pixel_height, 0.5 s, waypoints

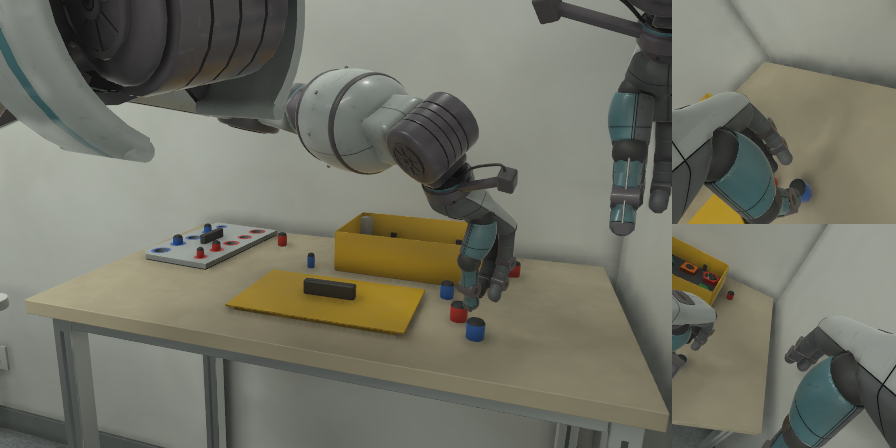R 309 114 544, 0 100 0, 58 0 81, 119, tips 21 -14 152, 30 130 154, 6 130 155. L 209 279 716, 0 100 0, -68 0 -73, 30, tips 22 -33 153, 30 -83 154, 6 -84 154. Base. Camera 351, 0 25 97, 100 -2 0

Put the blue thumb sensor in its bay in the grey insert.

R634204237 L477319030500501500509t500505500i500495500m500496500 B500500500
